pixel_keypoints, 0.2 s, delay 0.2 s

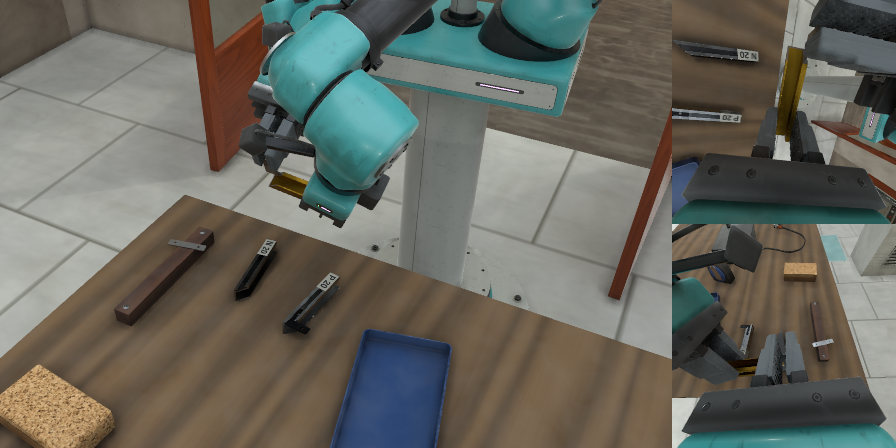R -81 -84 851, -41 85 -33, -91 -35 22, 9. L -6 -32 848, -17 29 94, 42 -84 34, 19. Camera 625, 0 -77 -63

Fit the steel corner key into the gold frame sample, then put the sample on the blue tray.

R481278498446401499430393497 L513401500498448496490469504
